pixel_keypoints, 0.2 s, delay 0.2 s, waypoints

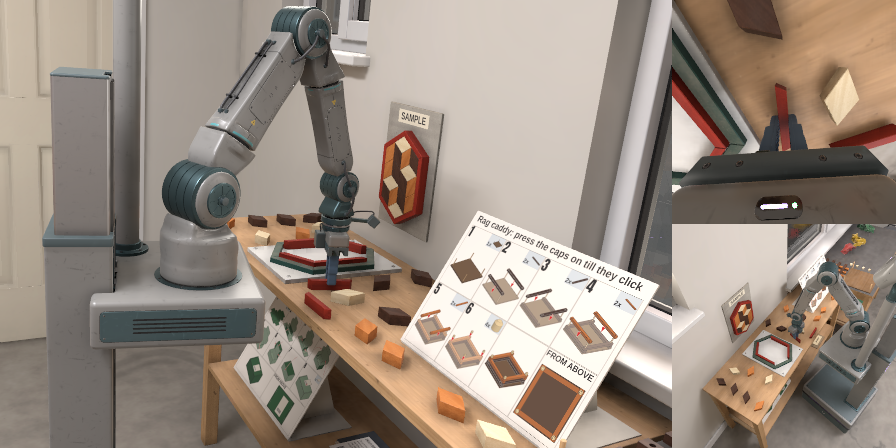R -12 126 1607, -9 96 27, 18 29 -94, 13. Base. Camera 585, 9 -96 -27

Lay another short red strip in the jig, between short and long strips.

R497476497492547495495553500
